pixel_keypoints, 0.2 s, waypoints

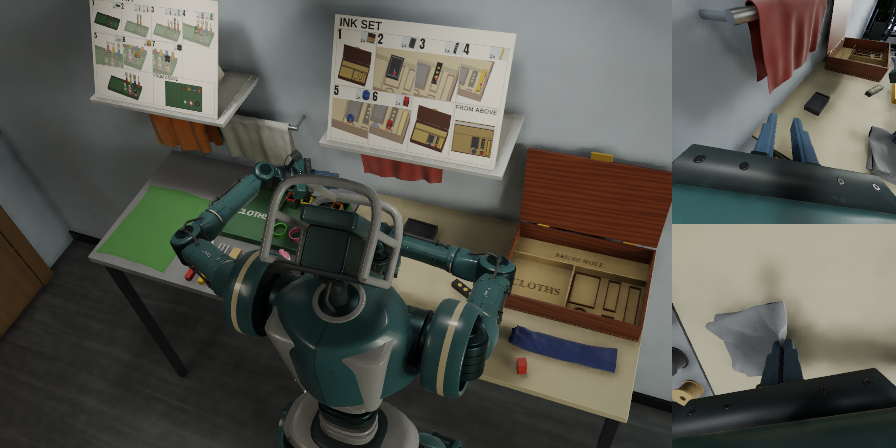R 115 157 1815, 5 60 80, 96 19 -20, 4. L -3 -122 1899, 95 5 30, 10 88 -47, 20. Base. Camera 1512, -15 -65 -75

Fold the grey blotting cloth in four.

R539538489537574490542576491 L457430500499444500497426500 B500500500
